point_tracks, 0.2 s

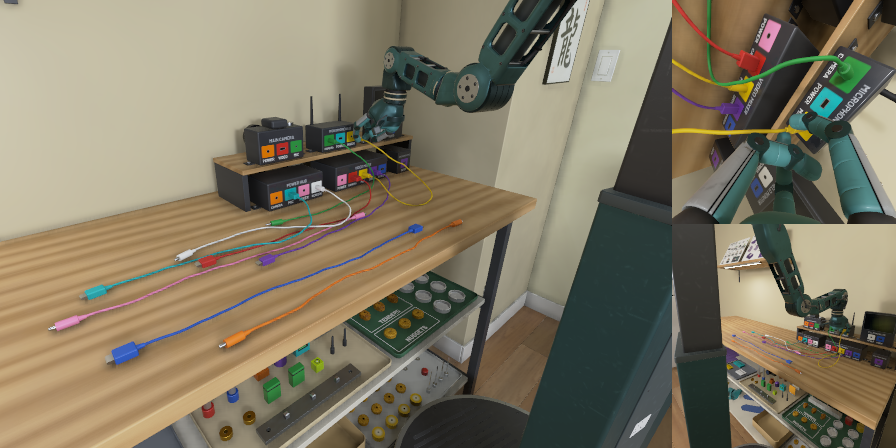R 82 -246 1080, -47 42 77, -47 -86 18, 25, tips 0 30 106, 14 8 152, -14 8 153. Base. Camera 370, 1 -91 -42
0: (386.9, 112.2, 0.987)
1: (366.8, 145.3, 1.076)
2: (359.3, 132.7, 1.084)
3: (0.000, 0.030, 0.106)
4: (0.014, 0.008, 0.152)
5: (-0.014, 0.008, 0.153)
base: (0.000, 0.000, 0.000)

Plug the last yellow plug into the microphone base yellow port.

0: (387.0, 112.1, 0.987)
1: (366.2, 144.3, 1.076)
2: (359.9, 133.6, 1.083)
4: (0.005, 0.003, 0.147)
5: (-0.005, 0.003, 0.148)
